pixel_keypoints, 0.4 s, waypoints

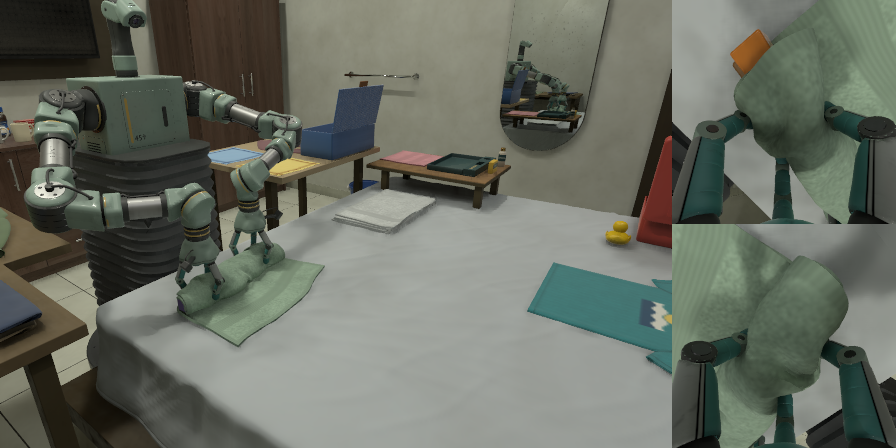R -341 169 1089, -3 92 39, -85 -22 47, 47, tips 0 -42 147, 20 17 145, -23 15 145. L -251 94 1270, -2 92 39, 88 20 -43, 58, tips 0 49 146, 24 -19 145, -25 -17 145. Base. Camera 597, 0 -93 -37

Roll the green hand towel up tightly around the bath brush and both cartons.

R365534496365594520351577505t500511498i495492497m507493497 L419491492415546512403531498t500486499i496507499m510508497 B500500500
